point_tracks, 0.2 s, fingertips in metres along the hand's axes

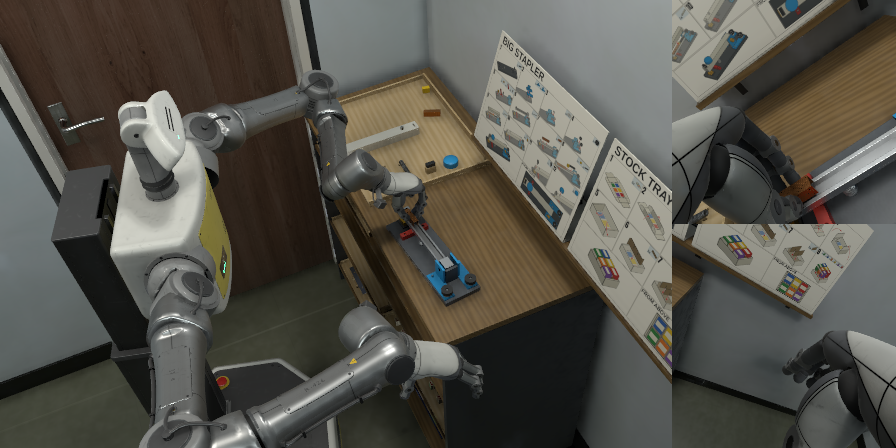R 182 287 1321, 13 68 72, 99 -15 -4, 104, tips 9 -10 133, 25 112 135, 7 113 135, -11 113 131. L 189 -25 1850, 17 66 73, -88 43 -18, 9, tips 16 -37 134, 26 -61 136, 7 -62 136, -11 -47 60. Base. Camera 1428, -13 -68 -72
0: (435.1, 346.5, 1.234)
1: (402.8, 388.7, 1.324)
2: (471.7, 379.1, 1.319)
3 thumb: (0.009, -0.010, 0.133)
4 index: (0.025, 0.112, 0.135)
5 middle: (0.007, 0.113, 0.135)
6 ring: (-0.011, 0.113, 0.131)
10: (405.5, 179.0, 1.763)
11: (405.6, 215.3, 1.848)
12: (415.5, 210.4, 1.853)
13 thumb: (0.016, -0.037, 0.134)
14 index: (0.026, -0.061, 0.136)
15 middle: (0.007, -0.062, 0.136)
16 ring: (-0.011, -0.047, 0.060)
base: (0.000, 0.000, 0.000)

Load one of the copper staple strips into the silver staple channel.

0: (435.1, 346.5, 1.234)
1: (402.8, 388.8, 1.324)
2: (471.7, 379.1, 1.319)
10: (405.8, 179.4, 1.766)
11: (407.3, 214.9, 1.851)
12: (414.2, 211.5, 1.855)
13 thumb: (0.014, -0.048, 0.130)
14 index: (0.024, -0.055, 0.134)
15 middle: (0.006, -0.056, 0.133)
